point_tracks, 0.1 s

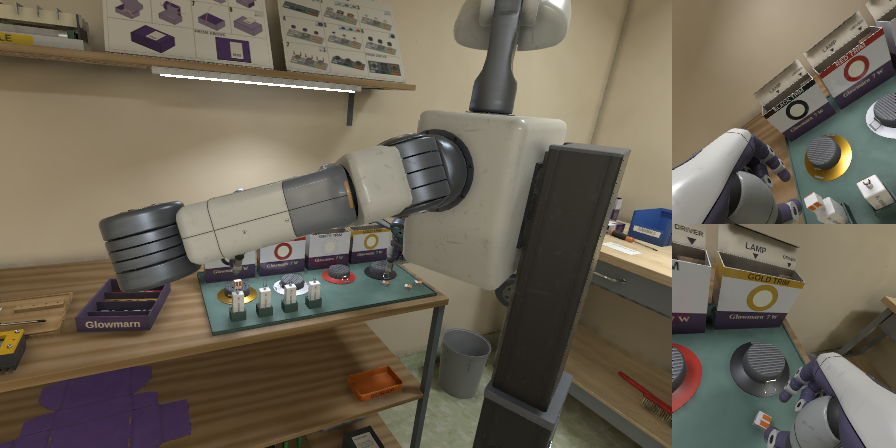R 169 142 1215, -23 90 36, 35 -26 90, 17, tips 15 24 125, 15 70 126, 6 44 74, -10 40 66, -21 39 60. L -253 103 953, -14 90 42, 48 43 -77, 11, tips 15 -28 124, 15 -65 125, 6 -43 74, -10 -40 67, -21 -39 59. Camera 564, 7 -95 -31
0: (399.6, 233.9, 1.172)
1: (387.1, 270.1, 1.198)
2: (389.8, 265.7, 1.232)
3: (0.015, 0.024, 0.125)
4: (0.015, 0.070, 0.126)
5: (0.006, 0.044, 0.074)
6: (-0.010, 0.040, 0.066)
7: (-0.021, 0.039, 0.060)
10: (234.5, 220.9, 0.903)
11: (234.8, 267.7, 0.941)
12: (231.4, 261.3, 0.965)
13: (0.015, -0.028, 0.124)
14: (0.015, -0.065, 0.125)
15: (0.006, -0.043, 0.074)
16: (-0.010, -0.040, 0.067)
17: (-0.021, -0.039, 0.059)

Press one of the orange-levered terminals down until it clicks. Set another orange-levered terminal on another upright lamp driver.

0: (396.4, 243.9, 1.185)
1: (384.2, 279.5, 1.210)
2: (386.8, 275.0, 1.244)
4: (0.015, 0.069, 0.126)
7: (-0.021, 0.039, 0.059)
10: (239.5, 233.4, 0.909)
11: (239.4, 279.2, 0.948)
12: (234.9, 272.7, 0.970)
14: (0.015, -0.065, 0.126)
